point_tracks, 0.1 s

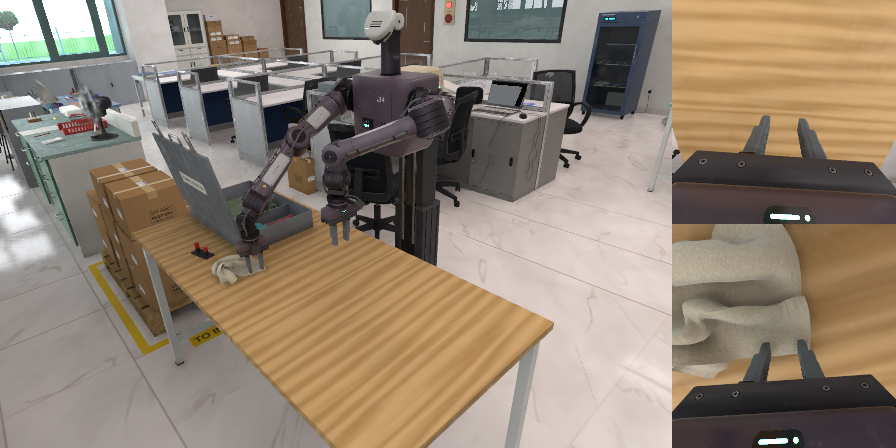R -303 166 1638, 6 89 44, 87 -27 42, 35. L 15 48 1392, 6 89 45, -76 33 -56, 37. Base. Camera 1674, -5 -89 -44
0: (250.1, 239.0, 1.585)
1: (247.9, 269.1, 1.627)
2: (261.6, 264.5, 1.650)
10: (337.6, 204.0, 1.338)
11: (332.8, 241.1, 1.377)
12: (346.1, 234.9, 1.408)
base: (0.000, 0.000, 0.000)

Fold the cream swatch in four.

0: (250.0, 239.3, 1.586)
1: (247.8, 269.4, 1.627)
2: (261.5, 264.9, 1.650)
10: (337.6, 204.0, 1.338)
11: (332.8, 241.1, 1.376)
12: (346.2, 235.0, 1.408)
